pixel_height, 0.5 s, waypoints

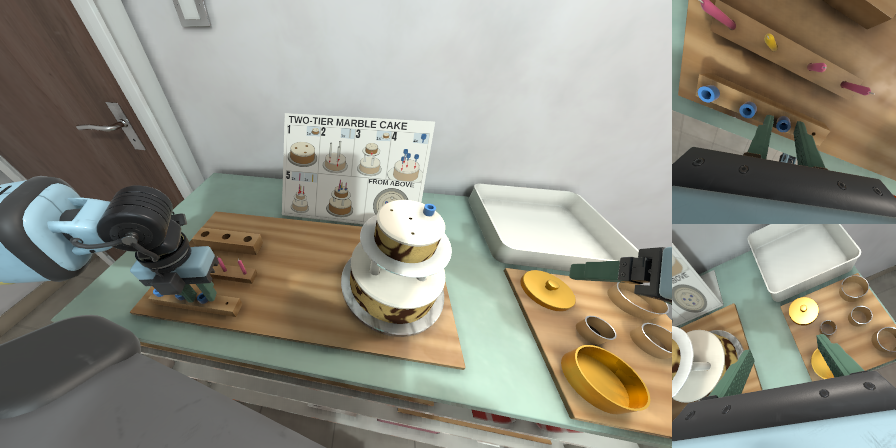R 368 247 155, 20 80 57, 94 1 -35, 88. L -275 415 235, 0 100 0, 100 0 6, 30. Base. Head 20 43. Camera 473, 0 68 73, 100 0 0

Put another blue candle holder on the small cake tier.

R628283226 L201295051500500500500 B500500500 E500500
